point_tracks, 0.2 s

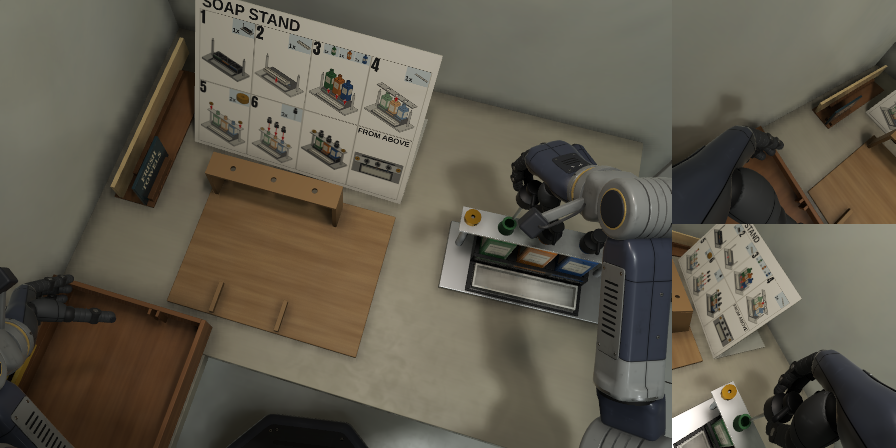R 278 -42 879, 1 35 94, -29 -90 34, 26, tips 15 25 124, 24 66 125, 6 66 125, -11 43 56, -22 42 51. L -367 110 896, 60 -2 80, 75 36 -56, 96, tips 15 12 123, 21 -106 124, 4 -106 125, -13 -107 122, -28 -104 102. Base. Camera 1072, -1 -35 -94
0: (556.6, 156.1, 0.767)
1: (535.4, 208.3, 0.871)
2: (522.8, 180.0, 0.887)
3: (0.015, 0.025, 0.124)
4: (0.024, 0.066, 0.125)
5: (0.006, 0.066, 0.125)
6: (-0.011, 0.043, 0.056)
7: (-0.022, 0.042, 0.051)
10: (-1.3, 309.0, 0.800)
11: (105.5, 316.0, 0.864)
12: (64.1, 282.0, 0.929)
13: (0.015, 0.012, 0.123)
14: (0.021, -0.106, 0.124)
15: (0.004, -0.106, 0.125)
16: (-0.013, -0.107, 0.122)
17: (-0.028, -0.104, 0.102)
base: (0.000, 0.000, 0.000)

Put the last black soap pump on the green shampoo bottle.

0: (556.4, 158.3, 0.772)
1: (533.5, 205.6, 0.879)
2: (525.0, 186.4, 0.890)
3: (0.016, 0.039, 0.121)
4: (0.023, 0.059, 0.123)
5: (0.006, 0.059, 0.122)
6: (-0.010, 0.043, 0.056)
10: (-1.4, 308.9, 0.801)
11: (105.4, 315.9, 0.864)
12: (64.0, 282.0, 0.929)
